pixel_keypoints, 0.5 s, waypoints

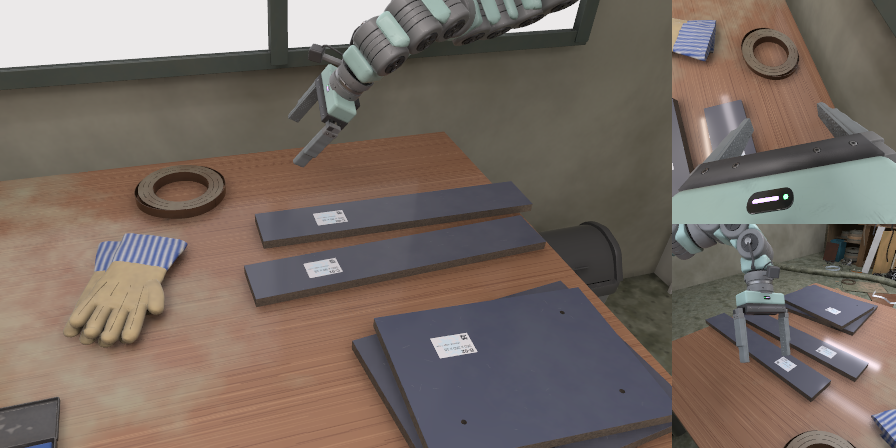R -72 -169 1219, -59 53 60, -12 -80 59, 110. Camera 1525, 4 -81 -59

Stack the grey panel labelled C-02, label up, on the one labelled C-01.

R586361522565465499544409515
